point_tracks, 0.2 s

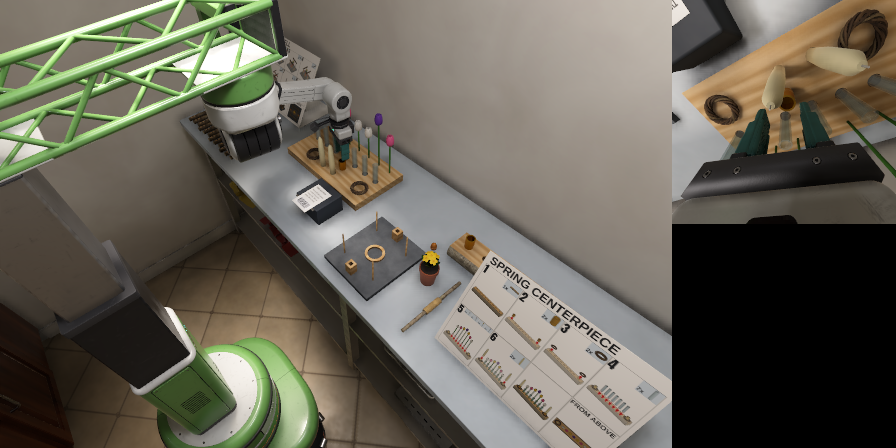R 23 -261 1463, 8 65 76, -39 -68 62, 44. Base. Camera 1057, -8 -65 -76
0: (338.9, 123.6, 1.373)
1: (344.9, 156.3, 1.443)
2: (337.8, 146.3, 1.483)
base: (0.000, 0.000, 0.000)

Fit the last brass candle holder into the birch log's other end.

0: (338.1, 126.2, 1.386)
1: (344.0, 158.4, 1.457)
2: (337.1, 148.4, 1.497)
